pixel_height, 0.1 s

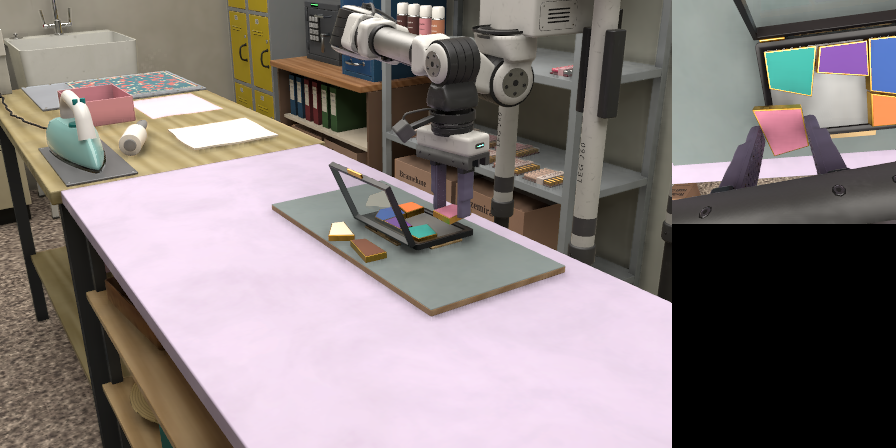R 169 403 1077, 2 100 -2, -60 2 80, 42. Camera 468, -1 37 93, 100 3 0

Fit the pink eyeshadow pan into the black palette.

R446210053500525500498
